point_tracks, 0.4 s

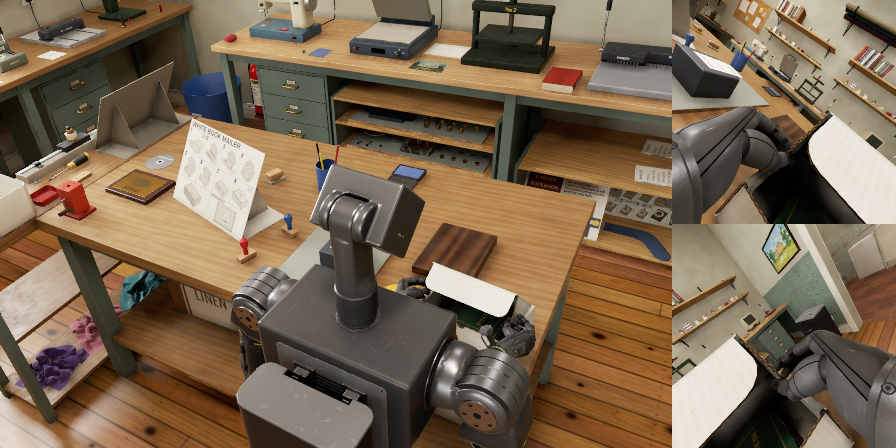R 426 230 1415, 8 -42 91, 99 -3 -10, 8, tips 13 29 104, 20 50 107, 5 49 106, -11 44 102, -22 43 91. L 239 159 1533, 93 -11 35, 36 53 -77, 2, tips 12 -33 105, 18 -47 106, 5 -48 107, -10 -38 101, -23 -40 91. Base. Camera 1155, -7 -81 -58
0: (524.8, 350.6, 1.306)
1: (508.1, 319.8, 1.416)
2: (520.3, 319.7, 1.413)
3: (0.013, 0.029, 0.104)
4: (0.020, 0.050, 0.107)
5: (0.005, 0.049, 0.106)
6: (-0.011, 0.044, 0.102)
7: (-0.022, 0.043, 0.091)
10: (386.0, 291.7, 1.491)
11: (429.8, 287.2, 1.525)
12: (425.9, 282.2, 1.541)
13: (0.012, -0.033, 0.105)
14: (0.018, -0.047, 0.106)
15: (0.005, -0.048, 0.107)
16: (-0.010, -0.038, 0.101)
17: (-0.023, -0.040, 0.091)
base: (0.000, 0.000, 0.000)

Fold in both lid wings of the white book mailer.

0: (525.0, 350.7, 1.307)
1: (501.7, 320.2, 1.419)
2: (525.9, 319.7, 1.414)
3: (0.013, 0.011, 0.104)
4: (0.019, 0.067, 0.105)
5: (0.004, 0.064, 0.105)
6: (-0.011, 0.064, 0.102)
7: (-0.024, 0.063, 0.092)
10: (386.0, 291.4, 1.493)
11: (429.9, 287.6, 1.526)
12: (426.4, 282.9, 1.542)
13: (0.021, -0.065, 0.087)
14: (0.016, -0.029, 0.098)
15: (0.004, -0.034, 0.100)
16: (-0.010, -0.037, 0.101)
